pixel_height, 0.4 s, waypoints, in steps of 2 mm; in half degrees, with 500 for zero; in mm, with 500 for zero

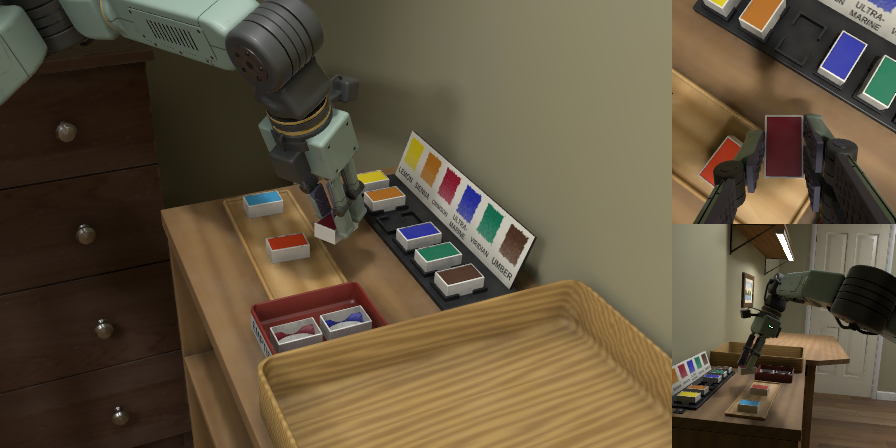R 2 462 783, 23 92 32, 81 0 -59, 29. Camera 1362, 0 52 85, 100 -1 0

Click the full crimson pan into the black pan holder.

R386184448500550499486
